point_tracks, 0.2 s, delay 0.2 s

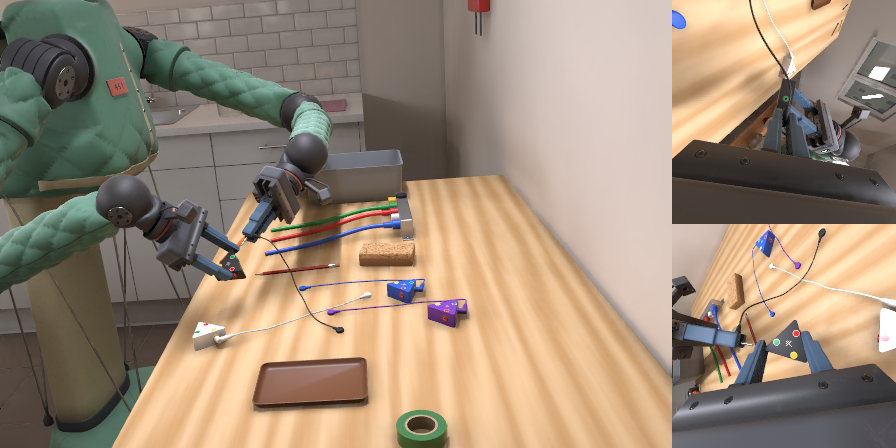R -192 66 1177, 73 49 47, -13 77 -62, 48. L -156 17 1225, -46 75 -48, -25 -63 -74, 8. Camera 524, -8 -94 -32
0: (169.4, 226.9, 1.121)
1: (231.1, 245.0, 1.198)
2: (222.4, 275.8, 1.156)
10: (283.0, 185.4, 1.282)
11: (247.9, 227.4, 1.214)
12: (253.0, 236.6, 1.235)

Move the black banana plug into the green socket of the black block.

0: (166.9, 229.8, 1.129)
1: (225.4, 245.5, 1.212)
2: (224.8, 269.5, 1.172)
10: (296.9, 197.8, 1.266)
11: (249.8, 235.3, 1.216)
12: (253.6, 242.3, 1.230)
